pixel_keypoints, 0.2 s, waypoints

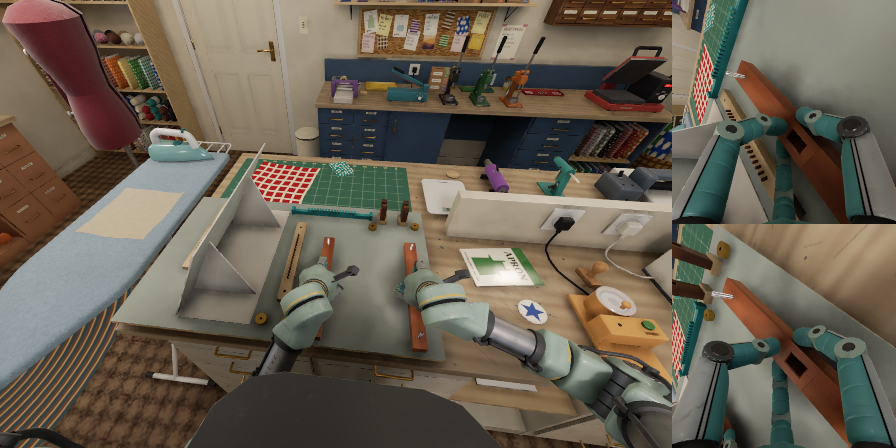R 205 153 688, 8 4 100, -8 100 -3, 22, tips 0 -13 142, 22 7 146, -21 6 146. L -33 133 704, 8 -8 99, 82 57 -3, 20, tips 0 23 147, 4 -3 140, -22 -13 147. Base. Head 7 44. Camera 1542, 0 -71 -70

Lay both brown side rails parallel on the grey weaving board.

R586602520575583516574598515t500500500i481496492m518498492 L480596516491580513483571514t500485494i500501500m515519491 B500500500
